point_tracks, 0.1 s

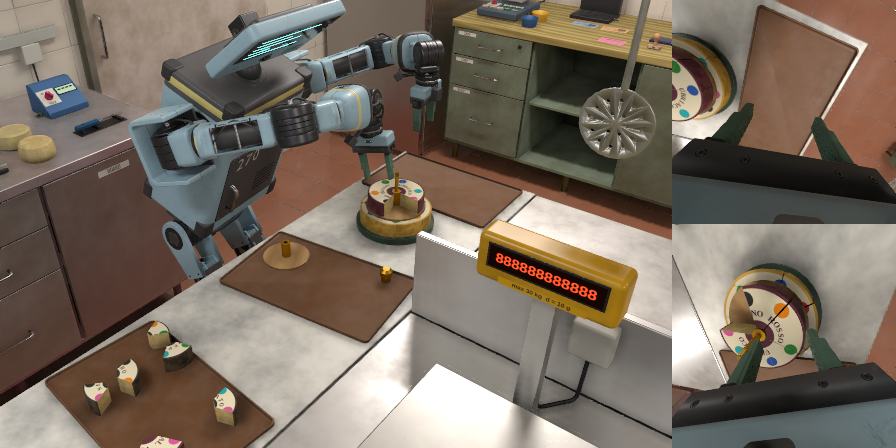R 118 -138 1793, 19 88 44, -86 -7 50, 62. L 261 -304 1931, 1 84 54, 54 -46 71, 81. Base. Camera 1003, -1 -84 -54
0: (370.4, 132.6, 1.739)
1: (391.1, 173.7, 1.772)
2: (364.7, 172.9, 1.813)
10: (425.4, 82.4, 1.866)
11: (430.0, 115.3, 1.967)
12: (414.8, 127.0, 1.895)
base: (0.000, 0.000, 0.000)

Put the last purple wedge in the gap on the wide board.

0: (372.2, 122.8, 1.714)
1: (391.3, 165.2, 1.751)
2: (364.5, 163.3, 1.790)
10: (425.3, 82.4, 1.866)
11: (429.9, 115.3, 1.967)
12: (414.8, 127.0, 1.895)
